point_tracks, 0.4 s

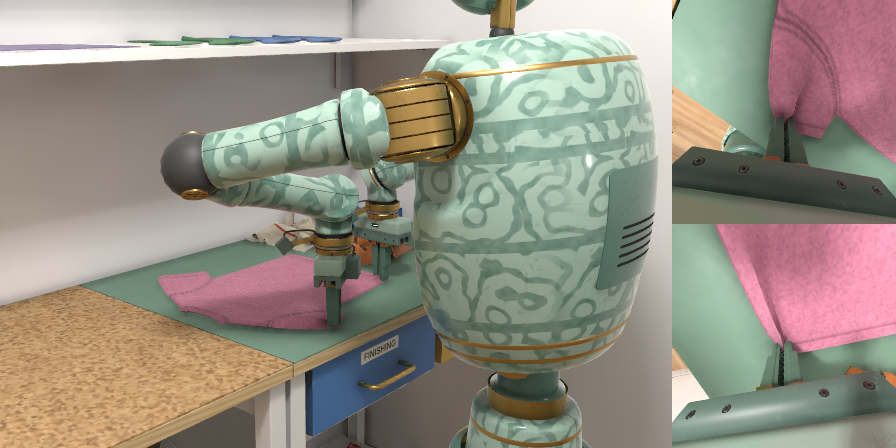R 92 101 1651, -1 97 25, -77 -17 62, 3. L -4 163 1401, 1 97 24, 18 -24 95, 3. Base. Camera 1312, 0 -97 -24
0: (381.3, 215.4, 1.621)
1: (384.7, 273.6, 1.644)
2: (375.5, 271.3, 1.659)
10: (332.4, 250.6, 1.372)
11: (334.1, 315.0, 1.412)
12: (331.6, 319.7, 1.390)
base: (0.000, 0.000, 0.000)

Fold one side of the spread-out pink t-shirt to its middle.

0: (378.8, 214.0, 1.626)
1: (383.3, 272.2, 1.647)
2: (375.5, 270.6, 1.659)
10: (330.8, 243.9, 1.371)
11: (332.7, 308.8, 1.410)
12: (330.1, 312.8, 1.391)
